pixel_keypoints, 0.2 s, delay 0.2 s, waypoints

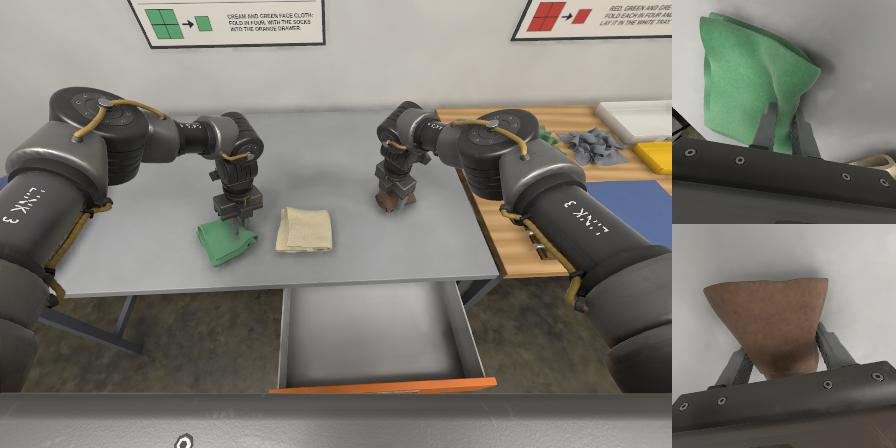R 166 -80 851, 7 46 89, 60 69 -40, 68. L -265 11 783, -20 69 70, 76 -35 55, 18. Base. Head 0 54. Camera 1486, 0 -58 -81

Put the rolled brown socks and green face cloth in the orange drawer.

R558422502545447500563473503 L402456502408502499399507505 B500500500 E500500
